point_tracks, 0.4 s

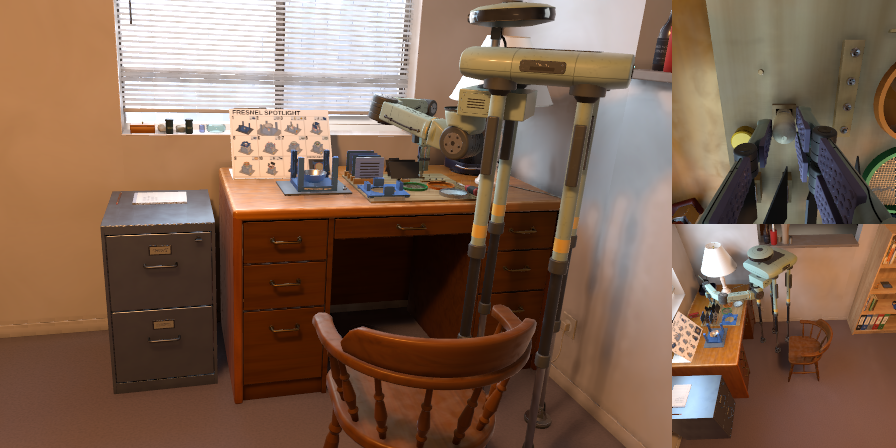R 364 -248 2518, -4 95 30, 24 30 -92, 23. Base. Camera 576, 5 -95 -31
0: (422.8, 136.7, 2.481)
1: (418.5, 163.7, 2.538)
2: (422.3, 165.8, 2.498)
base: (0.000, 0.000, 0.000)

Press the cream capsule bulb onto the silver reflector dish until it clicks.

0: (422.8, 136.6, 2.481)
1: (419.5, 164.2, 2.527)
2: (421.3, 165.2, 2.509)
